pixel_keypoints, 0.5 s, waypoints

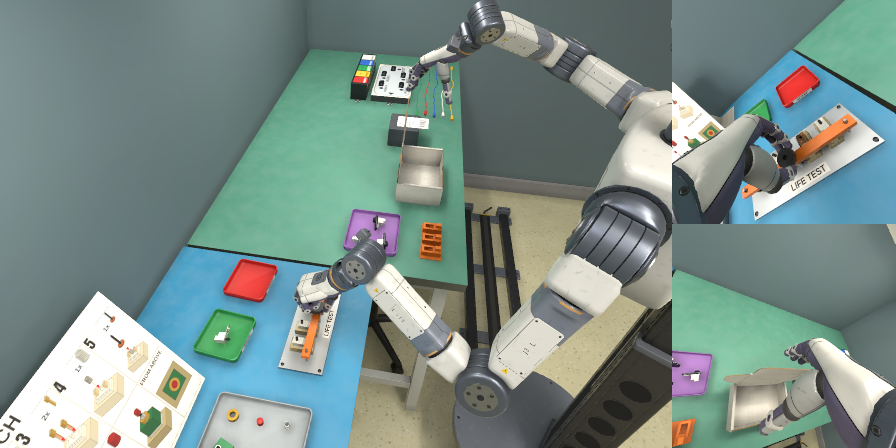R 245 -344 1140, 0 74 67, -76 -44 48, 96, tips 15 -12 123, 21 106 124, 4 106 125, -13 107 122, -28 104 102. L -43 190 1009, 0 74 68, 97 16 -17, 23, tips 15 -28 124, 24 -65 124, 7 -66 125, -10 -41 57, -21 -41 52. Camera 886, 0 -74 -67

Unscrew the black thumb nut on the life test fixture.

R599235500 L479570498484615510476627486t501480494i499508498m499512496r499498498l500499499
